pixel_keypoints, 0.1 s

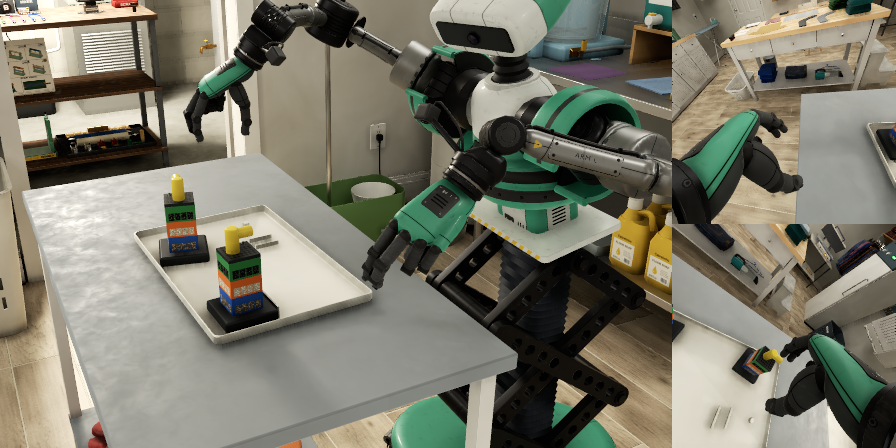R -212 -173 1436, -3 85 53, -96 12 -25, 70, tips 15 4 125, 24 89 126, 6 89 126, -10 40 66, -22 40 59. L 77 55 1042, -31 74 60, 62 -32 71, 71, tips 15 -3 124, 24 -90 125, 6 -90 125, -10 -41 66, -21 -39 60. Base. Camera 685, -1 -91 -41

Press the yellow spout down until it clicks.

done
